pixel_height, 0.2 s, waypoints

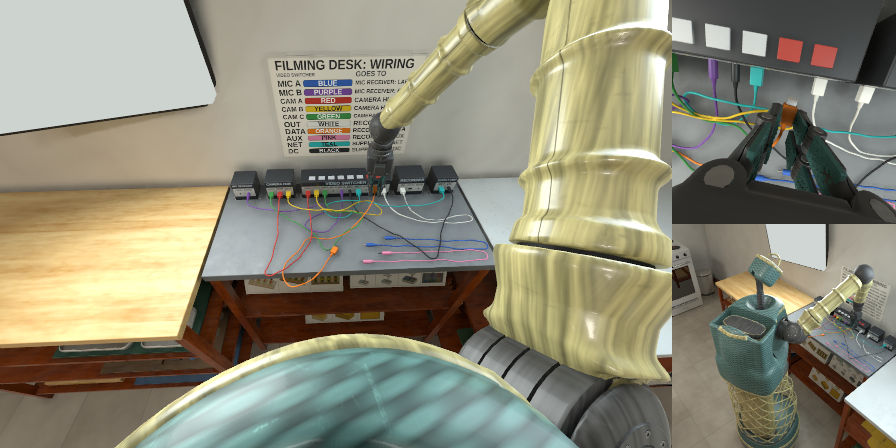R 137 605 696, 0 100 1, 100 0 -9, 17. Base. Head -24 49. Camera 702, 0 75 66, 100 0 0

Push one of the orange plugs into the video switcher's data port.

R377189078500485500483 B500500500
